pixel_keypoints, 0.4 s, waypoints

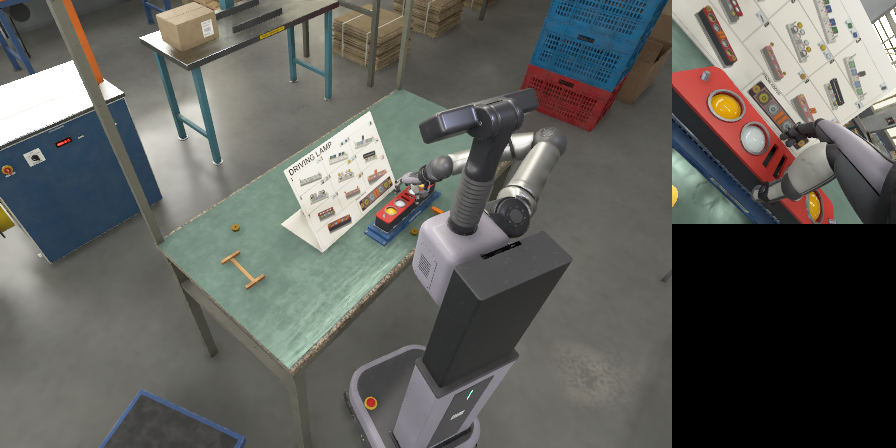R 242 -94 1494, 1 67 74, -74 -50 45, 67, tips 13 0 105, 20 79 106, 5 79 106, -9 34 55. Base. Camera 1915, 1 -68 -74

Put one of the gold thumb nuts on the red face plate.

R577403474581452480564440470t500511500i500489500m500488500r500500500 B500500500
